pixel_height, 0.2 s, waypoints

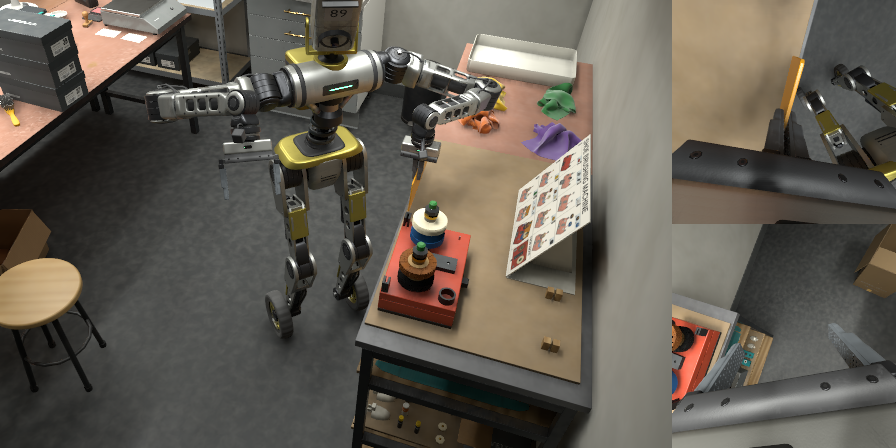R -170 881 1074, 11 82 -56, -98 0 -20, 110. L 288 1097 1441, 0 100 -1, -95 1 31, 4. Base. Camera 1232, 2 67 74, 100 -3 0

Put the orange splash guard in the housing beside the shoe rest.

R251191351 L416174135500500500496 B500500484
